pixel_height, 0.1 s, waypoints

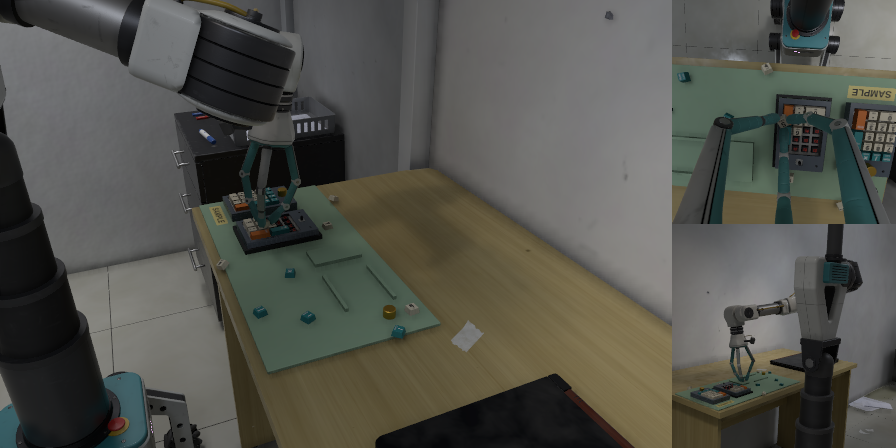R -142 463 902, -15 98 -11, 7 12 99, 13, tips 0 -14 200, 9 5 198, -12 7 199. Base. Camera 528, -1 47 88, 100 2 0

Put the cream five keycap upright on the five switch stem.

R265211063492531501487t500505498i498499499m505496498 B500500500
